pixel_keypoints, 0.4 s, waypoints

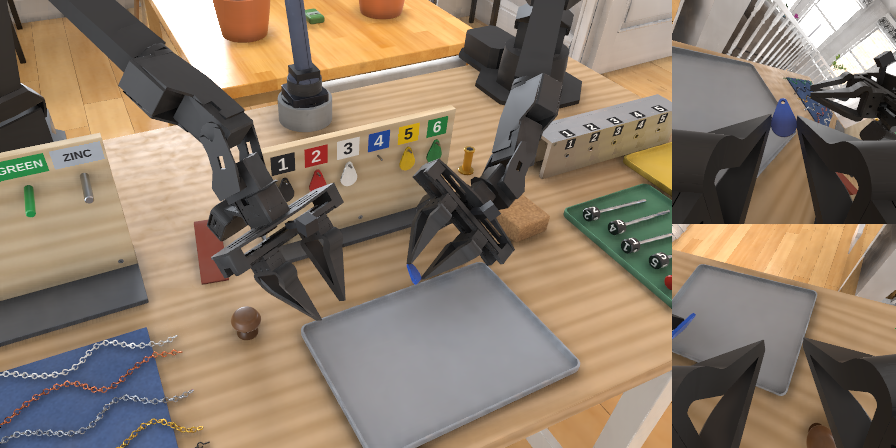R -13 81 621, 48 86 17, -67 49 -56, 35. L 98 47 683, -65 67 -37, -66 -73 -17, 23. Camera 558, 1 -77 -64

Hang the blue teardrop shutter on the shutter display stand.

R431467500504592500469635500 L653460501567494517576537519
